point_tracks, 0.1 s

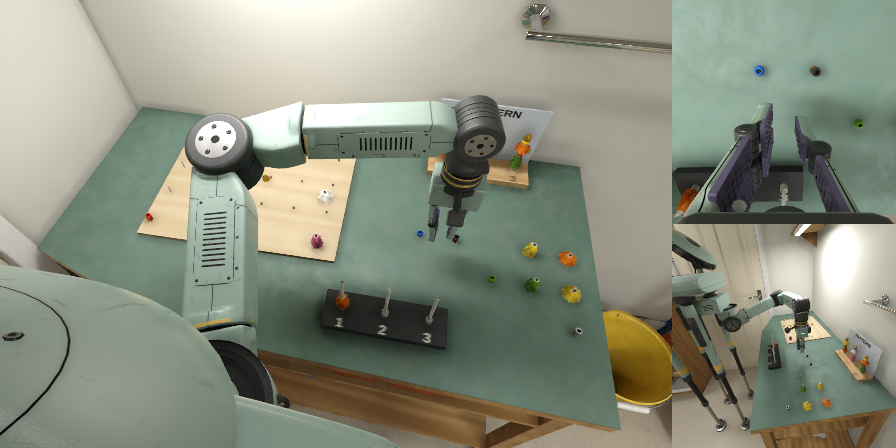R 202 9 773, 2 58 81, 97 17 -14, 22. Base. Camera 738, -2 -57 -82
0: (455.8, 186.1, 0.675)
1: (430.5, 225.6, 0.776)
2: (452.7, 229.4, 0.770)
base: (0.000, 0.000, 0.000)

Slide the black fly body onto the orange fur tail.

0: (470.7, 187.3, 0.713)
1: (445.1, 224.4, 0.815)
2: (466.4, 227.9, 0.808)
